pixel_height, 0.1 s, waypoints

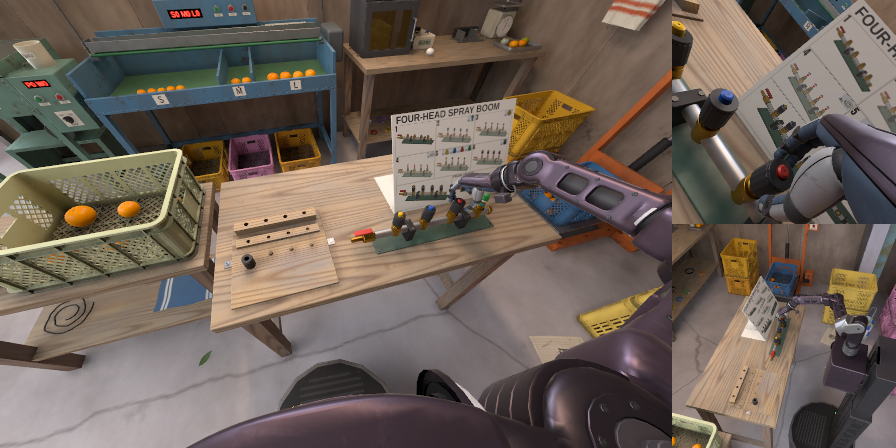R 348 461 434, 0 100 0, -53 0 85, 35, tips 13 15 105, 20 63 106, 5 63 105, -8 34 53, -18 33 49. Base. Head -9 52. Camera 568, 0 79 61, 100 0 0

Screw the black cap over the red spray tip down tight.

R459202107500474500497t500503500i500497500m500497500r500500502l500500500 B500500500
